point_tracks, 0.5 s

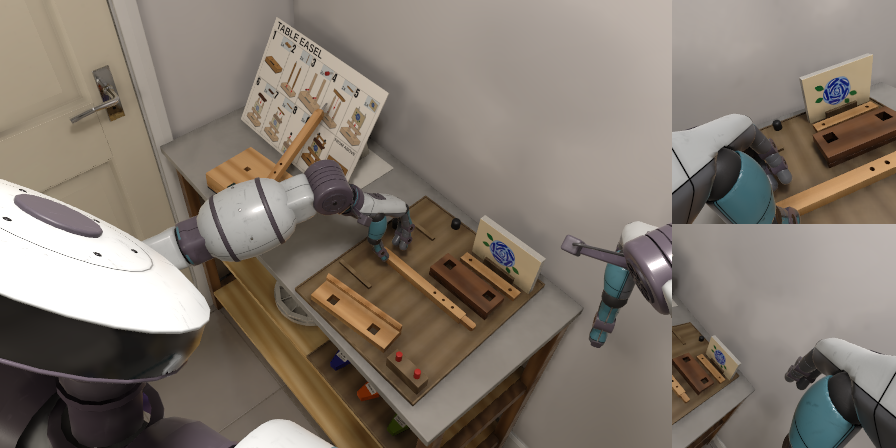R 382 99 846, 0 65 76, 52 -65 56, 119, tips 21 -14 152, 30 130 154, 6 130 155. L 125 52 1361, 18 78 60, -75 50 -43, 30, tips 21 -33 153, 30 -83 155, 5 -84 154. Base. Camera 1129, 0 -65 -76
0: (646.4, 239.7, 0.754)
1: (598.7, 332.5, 0.807)
2: (625.7, 260.0, 0.884)
3: (0.021, -0.014, 0.152)
4: (0.030, 0.130, 0.154)
5: (0.006, 0.130, 0.155)
10: (384.1, 202.9, 1.289)
11: (383.4, 252.3, 1.350)
12: (399.5, 240.5, 1.372)
13: (0.021, -0.033, 0.153)
14: (0.030, -0.083, 0.155)
15: (0.005, -0.084, 0.154)
base: (0.000, 0.000, 0.000)

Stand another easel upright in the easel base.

0: (646.3, 239.7, 0.754)
1: (598.7, 332.4, 0.807)
2: (625.7, 260.0, 0.884)
10: (383.4, 211.5, 1.310)
11: (382.9, 259.8, 1.371)
12: (398.7, 247.8, 1.392)
15: (0.005, -0.083, 0.154)
